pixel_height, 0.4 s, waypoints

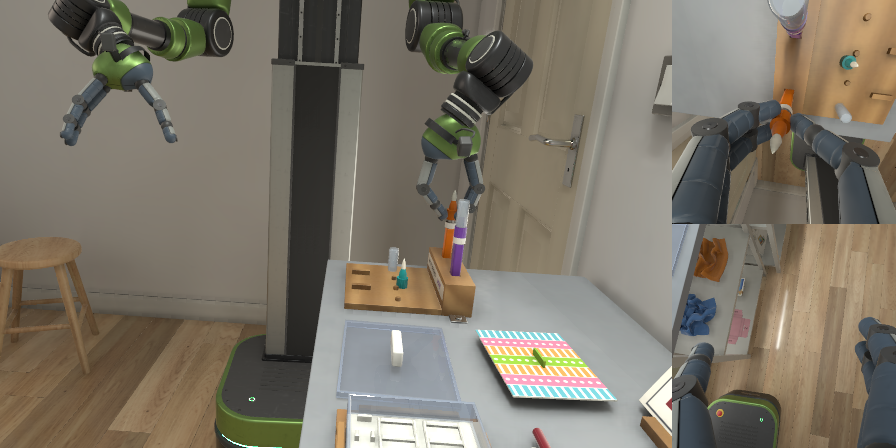R -328 107 814, 13 83 -54, -98 3 -20, 126, tips 0 -75 146, 12 74 147, -12 74 147. L 198 201 819, 11 99 0, -99 11 4, 8, tips 0 13 145, 12 -11 146, -12 -13 146. Base. Camera 330, 2 28 96, 100 -6 0

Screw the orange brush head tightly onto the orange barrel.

R120133223 L450210129501611501492t500492497i500506498m500505498 B500500500
